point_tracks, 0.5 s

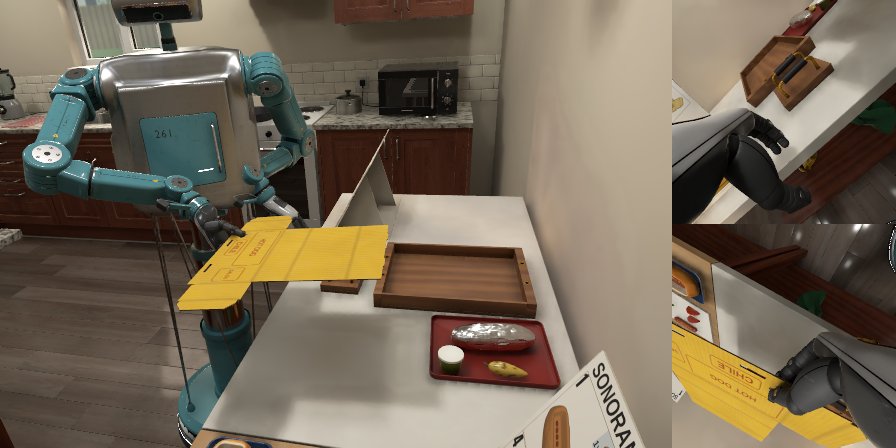R -212 31 1069, 83 2 -56, 20 92 33, 0, tips 16 38 124, 22 49 125, 6 50 125. L -142 50 1404, 6 91 41, -97 -4 25, 60, tips 15 -9 124, 21 -84 125, 5 -84 125. Base. Camera 670, -7 -91 -41
0: (205.1, 235.1, 1.136)
1: (239.9, 232.6, 1.066)
2: (242.2, 240.7, 1.072)
3: (0.016, 0.038, 0.124)
4: (0.022, 0.049, 0.125)
5: (0.006, 0.050, 0.125)
10: (282.7, 202.4, 1.354)
11: (274.5, 239.2, 1.414)
12: (299.9, 240.6, 1.394)
13: (0.015, -0.009, 0.124)
14: (0.021, -0.084, 0.125)
15: (0.005, -0.084, 0.125)
base: (0.000, 0.000, 0.000)

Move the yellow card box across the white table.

0: (214.1, 271.2, 1.188)
1: (245.0, 273.9, 1.110)
2: (247.1, 281.5, 1.116)
3: (0.019, 0.069, 0.108)
4: (0.018, 0.030, 0.116)
5: (0.005, 0.041, 0.120)
10: (282.7, 202.4, 1.354)
11: (274.5, 239.2, 1.414)
12: (299.9, 240.7, 1.394)
14: (0.021, -0.083, 0.125)
